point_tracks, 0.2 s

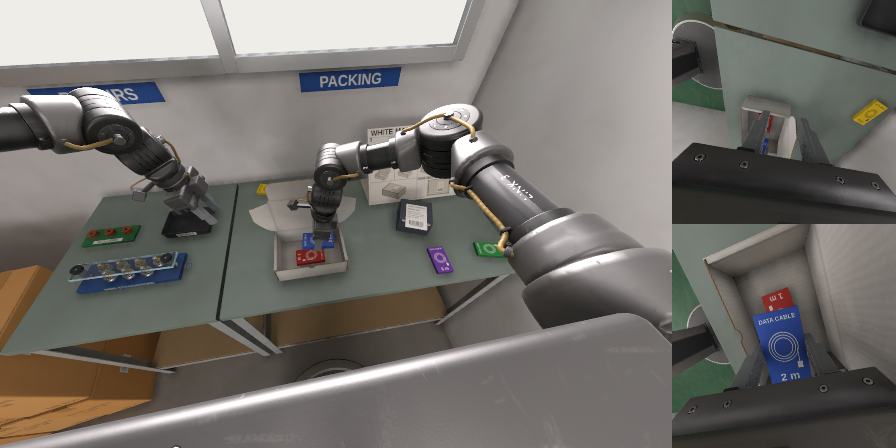R -59 49 719, -17 62 77, -6 -78 62, 55. L -338 -29 615, 24 56 79, -16 -78 60, 40. Base. Head -10 52. Camera 713, 0 -61 -79
0: (321.4, 213.9, 0.626)
1: (316.8, 248.1, 0.695)
2: (316.6, 228.9, 0.742)
10: (176.9, 181.4, 0.520)
11: (213.7, 204.3, 0.633)
12: (210.1, 220.7, 0.597)
base: (0.000, 0.000, 0.000)
head: (-0.176, 0.909)

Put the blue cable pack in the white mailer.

0: (309.8, 213.9, 0.626)
1: (307.3, 248.1, 0.695)
2: (305.3, 229.4, 0.739)
10: (176.8, 181.4, 0.519)
11: (213.7, 204.3, 0.632)
12: (210.0, 220.7, 0.597)
